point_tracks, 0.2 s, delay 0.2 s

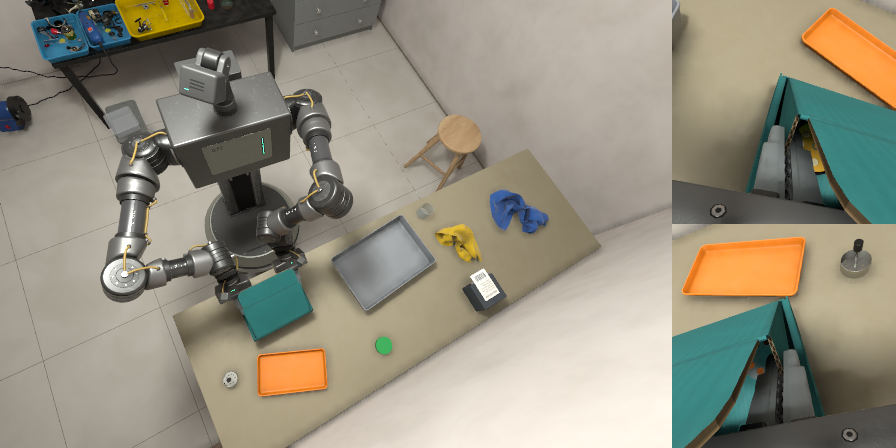R -316 296 1167, 24 85 48, -91 37 -20, 2. L -139 214 1223, 23 84 48, -83 43 -35, 2. Base. Camera 1367, 14 -34 -93
0: (230.0, 282.2, 1.110)
1: (246.5, 307.4, 1.169)
2: (240.3, 310.1, 1.165)
10: (286.5, 255.9, 1.165)
11: (293.9, 283.9, 1.219)
12: (299.3, 280.9, 1.227)
base: (0.000, 0.000, 0.000)

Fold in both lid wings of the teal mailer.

0: (230.6, 282.4, 1.109)
1: (248.8, 306.6, 1.171)
2: (238.9, 310.9, 1.164)
10: (286.8, 256.0, 1.165)
11: (293.8, 284.0, 1.220)
12: (299.6, 280.8, 1.228)
